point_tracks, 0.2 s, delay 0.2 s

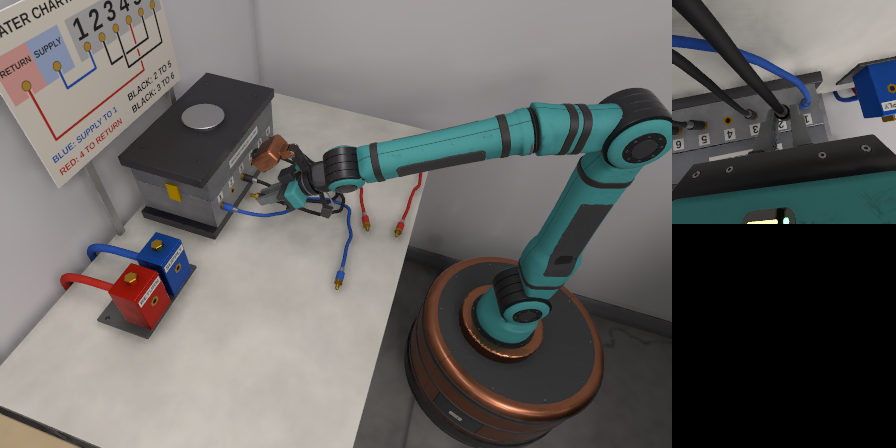R -169 -66 1002, -83 22 50, -20 73 -65, 18. Camera 821, 6 -65 -76
0: (304.1, 181.8, 0.941)
1: (266.4, 190.1, 1.014)
2: (261.5, 201.0, 0.990)

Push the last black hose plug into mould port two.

0: (287.6, 184.8, 0.964)
1: (252.6, 191.7, 1.038)
2: (249.0, 197.2, 1.025)
